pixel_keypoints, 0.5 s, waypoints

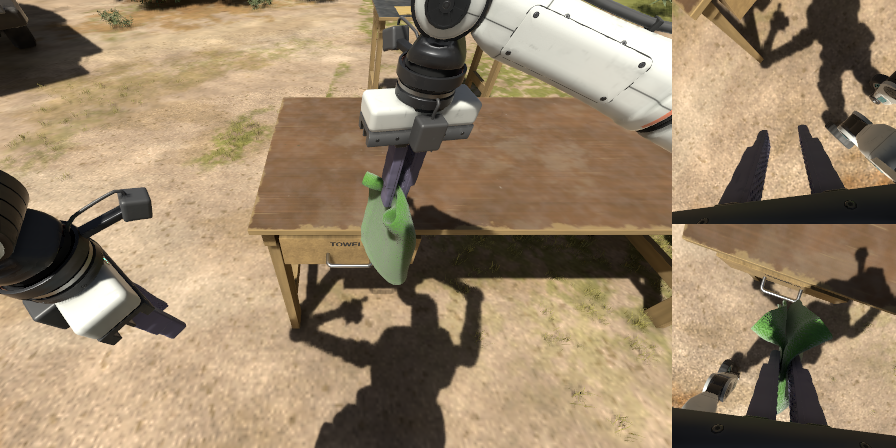R 91 -44 451, -4 60 80, 98 -12 14, 11. L -246 135 407, 4 54 84, 78 51 -37, 36. Base. Head 0 49. Camera 1366, 0 -66 -75

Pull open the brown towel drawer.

R580360500552458501567455499 L301588575363647561342607564 B500500500
